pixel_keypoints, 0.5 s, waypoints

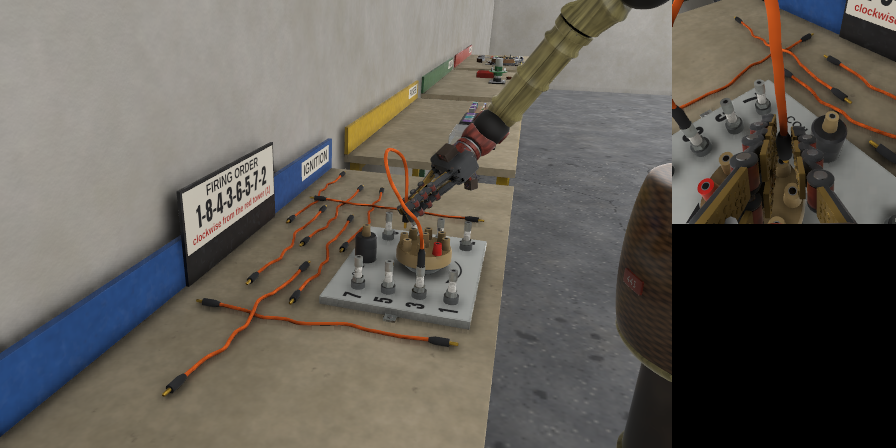R 159 -35 1226, -71 68 -20, -53 -32 79, 13. Base. Camera 572, 1 -93 -37

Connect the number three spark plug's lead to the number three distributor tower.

R606422498573478502567474494 B500500500
